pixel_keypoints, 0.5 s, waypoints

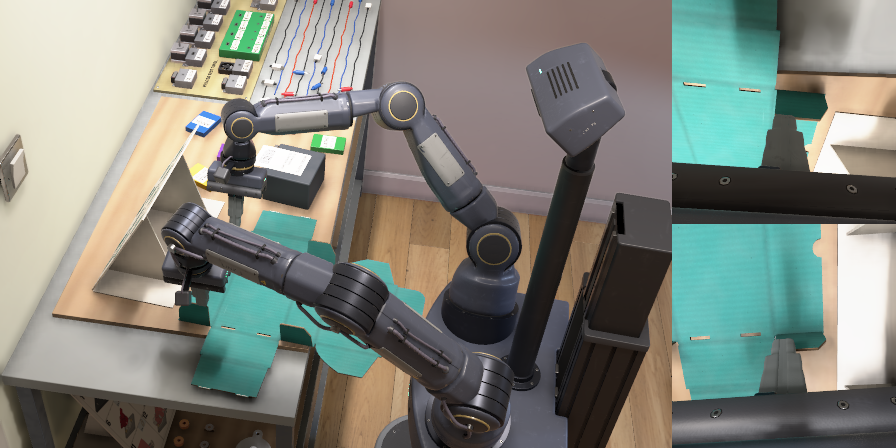R -205 -4 1842, -9 87 48, -98 -17 11, 0. L -248 138 1680, -1 58 82, -98 -17 10, 0. Base. Camera 1330, 6 -74 -67

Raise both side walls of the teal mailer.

R446388544450459552440456552 L378644451375707445387709445 B500500500
